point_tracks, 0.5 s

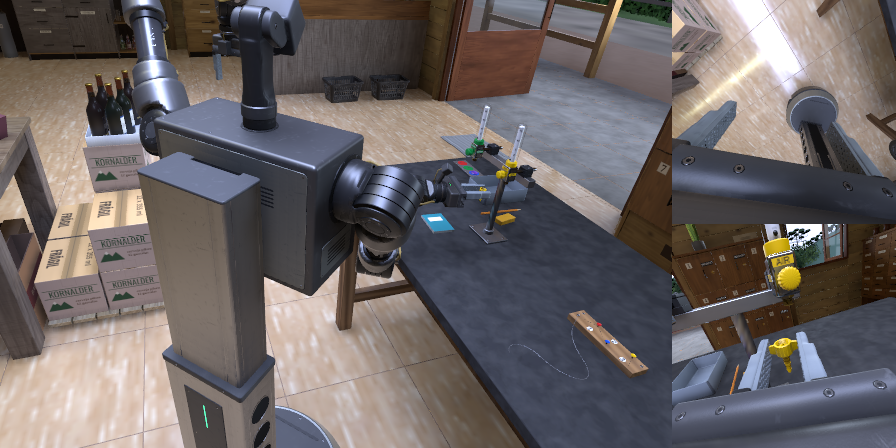R 434 -96 1326, 99 0 11, 10 54 -83, 31. L -304 -435 1349, -6 84 54, 87 31 -38, 110. Base. Camera 820, 6 -84 -54
0: (442.7, 190.4, 1.312)
1: (478.9, 186.5, 1.347)
2: (485.3, 194.8, 1.305)
10: (231.0, 35.6, 1.284)
11: (251.0, 82.2, 1.324)
12: (217.0, 74.2, 1.374)
base: (0.000, 0.000, 0.000)

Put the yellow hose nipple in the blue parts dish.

0: (442.0, 189.7, 1.315)
1: (479.9, 188.1, 1.338)
2: (482.6, 191.6, 1.320)
10: (230.3, 35.9, 1.285)
11: (250.4, 82.4, 1.326)
12: (216.4, 74.5, 1.375)
base: (0.028, 0.003, 0.202)
